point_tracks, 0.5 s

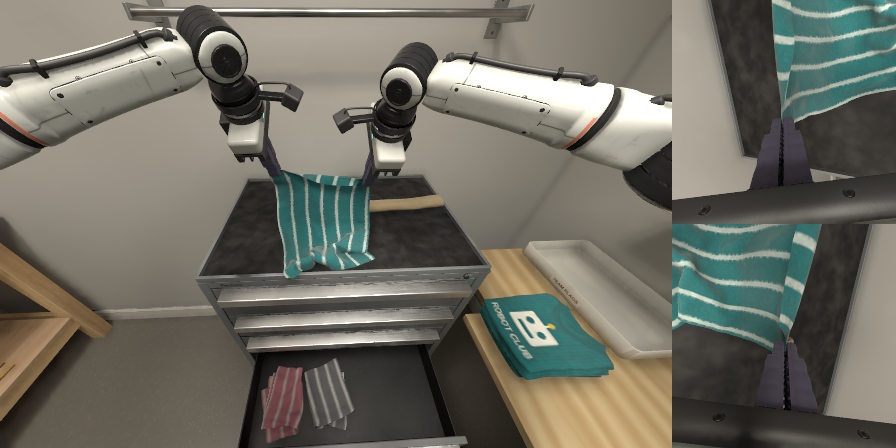R 77 -107 543, -8 35 93, -5 -94 34, 3. L -141 -125 513, 2 34 94, 4 94 -34, 2. Base. Head -3 40. Camera 1380, 0 -77 -64
0: (380.1, 145.8, 0.431)
1: (367.3, 183.0, 0.539)
2: (366.4, 174.9, 0.547)
10: (254.4, 130.2, 0.400)
11: (273.1, 172.5, 0.509)
12: (273.6, 164.4, 0.517)
base: (0.000, 0.000, 0.000)
head: (-0.052, 0.697)

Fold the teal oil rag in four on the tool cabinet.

0: (386.8, 124.8, 0.376)
1: (371.2, 171.3, 0.484)
2: (370.1, 162.2, 0.492)
10: (240.5, 104.9, 0.345)
11: (264.8, 159.1, 0.454)
12: (265.5, 149.8, 0.462)
